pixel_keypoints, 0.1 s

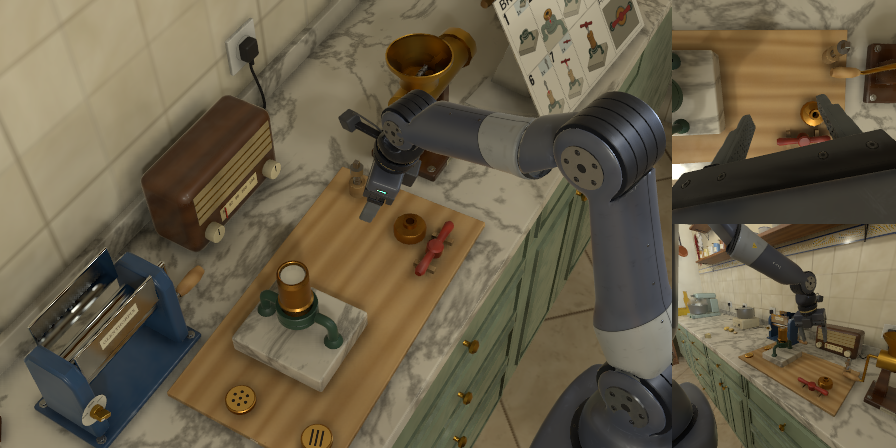R 61 -51 1487, -20 42 88, 27 -84 46, 77. Base. Camera 1296, -5 -64 -77

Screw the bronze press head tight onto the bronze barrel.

R565386540551487532561417536 B500500500
